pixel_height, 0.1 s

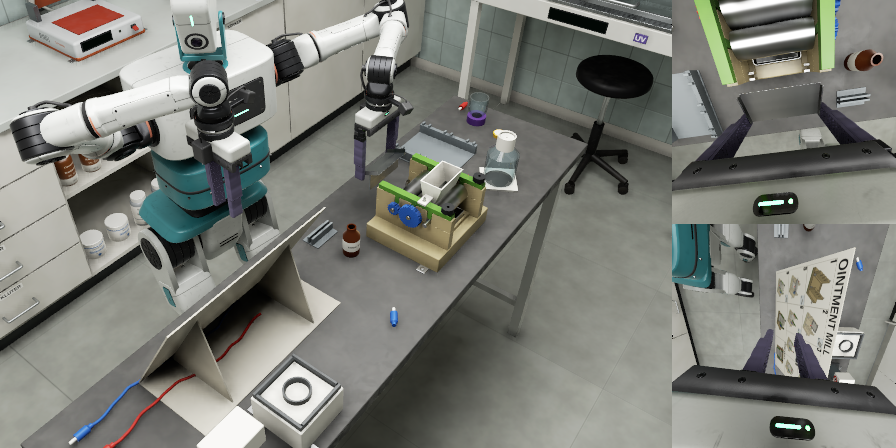R -208 806 964, 1 100 0, 72 -1 -69, 40. L 101 988 1346, -1 100 -1, -62 -1 -79, 122. Base. Camera 1122, 0 66 75, 100 0 0

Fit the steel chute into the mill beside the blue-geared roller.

R226203315 L375165122500500499490
